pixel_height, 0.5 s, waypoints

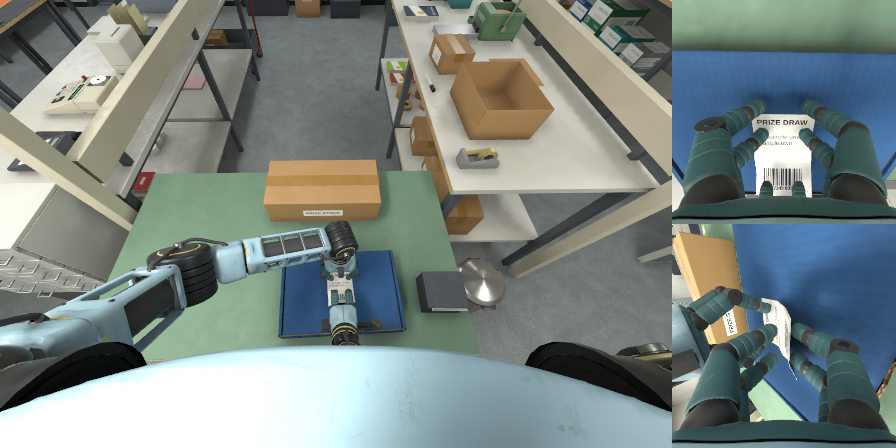R 15 701 162, -3 68 73, 4 73 -68, 12, tips 18 -14 131, 19 14 131, -19 14 131, -19 -14 131. L 11 722 248, 0 100 1, 100 0 6, 36, tips 18 26 131, 19 -26 131, -19 -26 131, -19 26 131. Base. Head 0 60. Camera 803, 0 87 50, 100 0 0

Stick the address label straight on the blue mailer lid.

R340299102484500500501t500499500i500500499m500500500r500500500 L338271075499500500501t500501500i500500500m500499501r500503501 E499500
